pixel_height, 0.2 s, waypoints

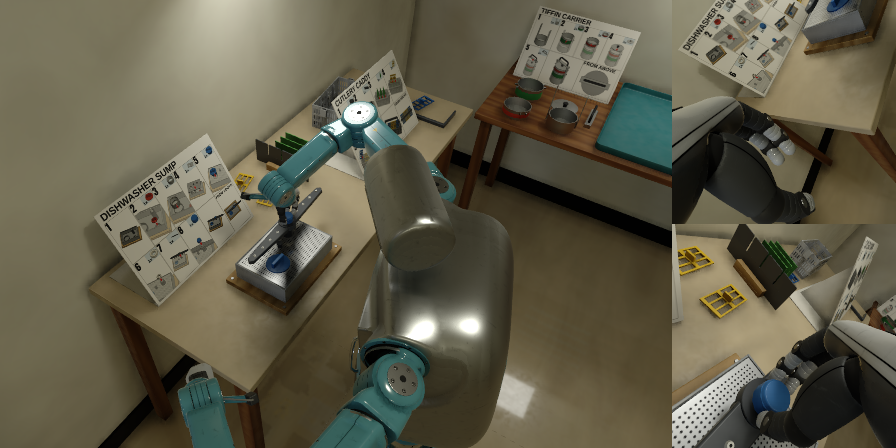R -97 1092 1101, 0 100 0, 30 0 95, 29, tips 15 24 124, 24 69 126, 6 67 125. L -223 1073 533, 0 100 0, 41 0 -91, 42, tips 15 -19 125, 24 -76 125, 6 -75 125. Base. Camera 1241, 3 71 70, 100 -4 0

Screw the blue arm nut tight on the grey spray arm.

R286215148500457500503t500498500i499501500m500502500 L208399168500500500501t500500500i500499500m500500500 B500500500
